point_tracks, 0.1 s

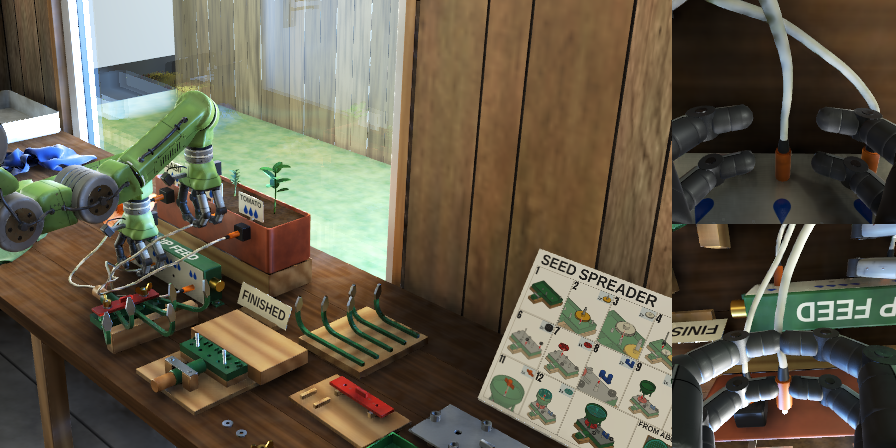R -293 0 2020, -2 92 40, -66 -31 68, 0, tips 18 -7 132, 18 4 130, -18 10 130, -18 -11 130. L -447 107 2126, -3 92 39, -68 -30 67, 41, tips 18 29 131, 18 -29 131, -18 -29 130, -18 29 131. Base. Camera 1798, 2 -92 -40
0: (198.4, 171.2, 1.972)
1: (203.1, 224.5, 2.013)
2: (197.9, 221.6, 2.026)
3: (0.018, -0.007, 0.132)
4: (0.018, 0.004, 0.130)
5: (-0.018, 0.010, 0.130)
6: (-0.018, -0.011, 0.130)
10: (136.7, 221.4, 2.079)
11: (132.4, 265.3, 2.146)
12: (146.8, 274.3, 2.106)
13: (0.018, 0.029, 0.131)
14: (0.018, -0.029, 0.131)
15: (-0.018, -0.029, 0.130)
16: (-0.018, 0.029, 0.131)
base: (0.000, 0.000, 0.000)

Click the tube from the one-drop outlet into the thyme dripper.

0: (198.4, 171.2, 1.972)
1: (203.0, 224.5, 2.013)
2: (197.8, 221.6, 2.026)
3: (0.019, 0.015, 0.111)
4: (0.018, -0.028, 0.099)
5: (-0.018, -0.021, 0.102)
6: (-0.018, 0.021, 0.102)
10: (135.9, 210.2, 2.069)
11: (131.6, 254.6, 2.136)
12: (146.0, 263.4, 2.096)
13: (0.018, 0.028, 0.131)
15: (-0.018, -0.028, 0.130)
